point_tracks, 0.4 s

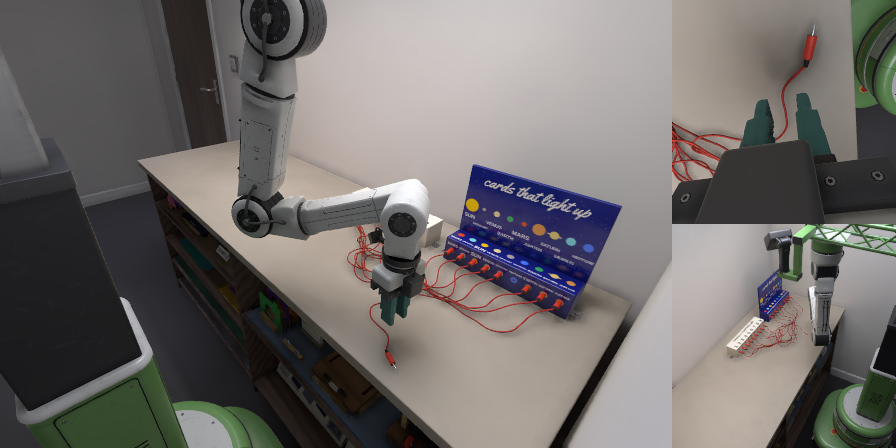R 116 179 691, 0 87 50, -81 29 -51, 25. Base. Camera 576, 0 -87 -50
0: (398.7, 263.8, 0.631)
1: (401.1, 307.6, 0.703)
2: (384.8, 317.2, 0.680)
base: (0.000, 0.000, 0.000)

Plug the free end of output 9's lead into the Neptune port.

0: (394.8, 290.2, 0.608)
1: (399.7, 334.9, 0.674)
2: (379.0, 341.3, 0.661)
